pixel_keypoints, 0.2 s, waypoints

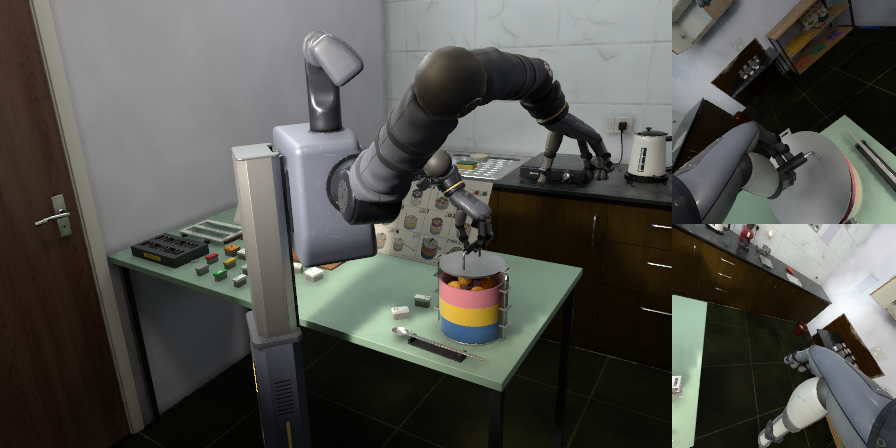R 453 -93 1070, 7 94 33, 96 -15 22, 96, tips 15 -12 123, 21 106 124, 4 106 125, -13 107 122, -28 104 102. L 338 52 1360, 7 94 33, -78 -16 61, 11, tips 15 -33 124, 23 -59 125, 6 -59 125, -10 -42 56, -22 -42 51. Base. Camera 764, -7 -94 -33

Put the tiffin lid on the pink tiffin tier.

R734336500t500500500 L636464502631531499638534504t501484495i499509497m500507497r500500500l501501501 B500500500
